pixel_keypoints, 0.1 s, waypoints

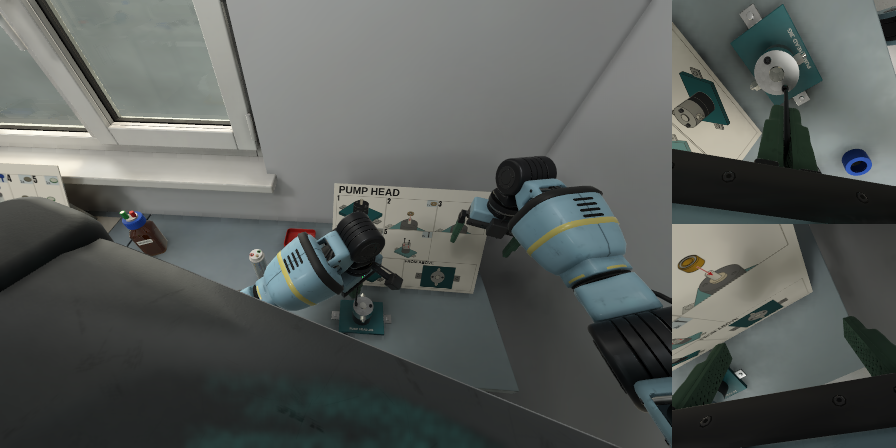R 351 49 650, 1 66 75, 93 28 -25, 110. L 44 161 641, 0 66 75, -76 49 -43, 4. Base. Head 22 48. Camera 721, 0 -67 -74

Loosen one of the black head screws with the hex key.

R664477501614517500671540500 L523556501516598507524596495 B500500500 E503501
